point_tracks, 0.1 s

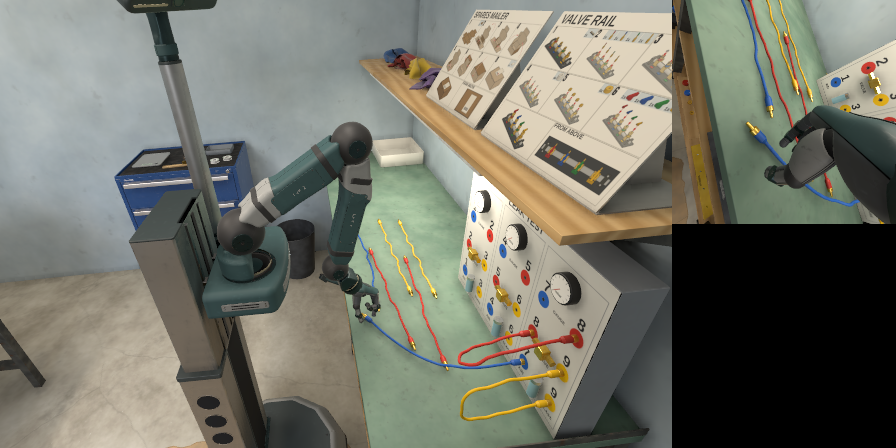R 100 291 1155, 9 96 28, 81 -23 54, 22, tips 15 22 124, 15 73 126, 7 44 75. Base. Camera 909, -6 -85 -52
0: (364.0, 280.1, 1.122)
1: (361.5, 317.1, 1.144)
2: (371.5, 312.3, 1.166)
3: (0.015, 0.022, 0.124)
4: (0.015, 0.073, 0.126)
5: (0.007, 0.044, 0.075)
base: (0.000, 0.000, 0.000)

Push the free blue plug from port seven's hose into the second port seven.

0: (364.2, 280.1, 1.125)
1: (363.2, 316.6, 1.149)
2: (372.0, 312.2, 1.168)
3: (0.015, 0.028, 0.124)
4: (0.015, 0.068, 0.126)
